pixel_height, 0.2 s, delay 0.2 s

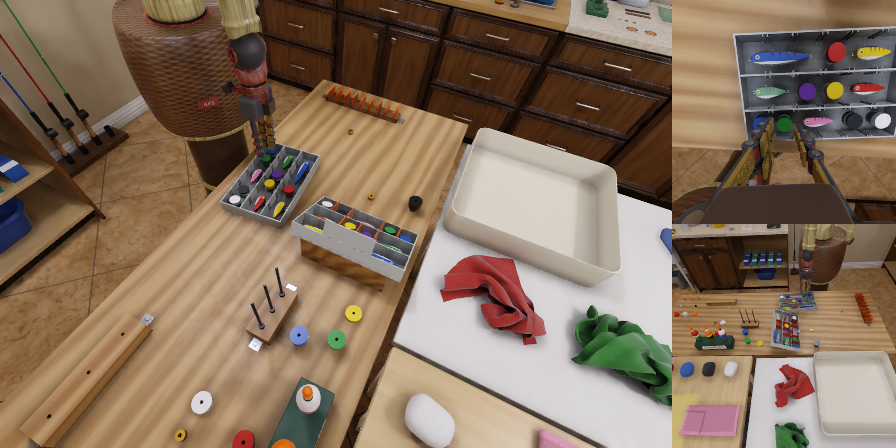R -183 635 737, 0 100 0, -35 0 -94, 32. Base. Camera 707, 4 81 59, 100 -5 0

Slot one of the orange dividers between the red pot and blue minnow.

R275131085500483500483 B500500500
